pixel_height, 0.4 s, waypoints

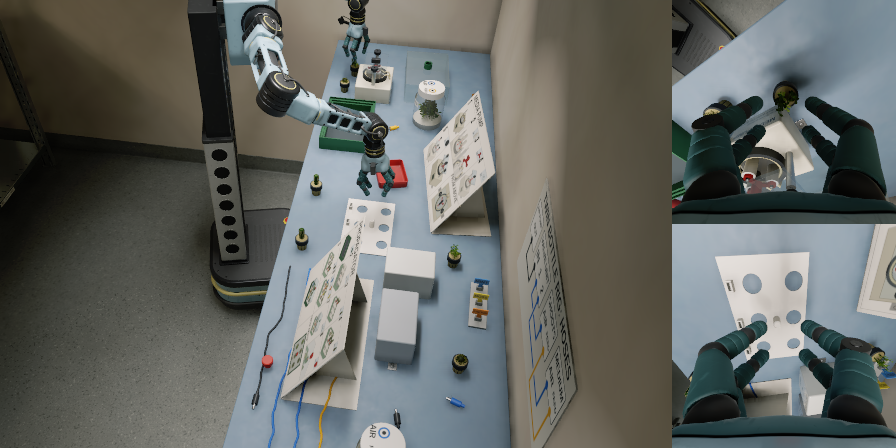R 154 1284 1415, 10 99 -8, 98 -11 -18, 34, tips 19 -25 131, 19 25 131, -19 25 131, -19 -25 131. L 112 1315 2273, 0 100 0, 62 0 79, 43, tips 19 29 131, 19 -29 131, -19 -30 131, -19 30 131. Base. Camera 1425, 2 71 70, 100 -2 0

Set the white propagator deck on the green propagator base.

R370184140508495512501i500499500m500499500r500501500 L355051110500500500501t500500500i500500500m500500500r500501500 B500500500
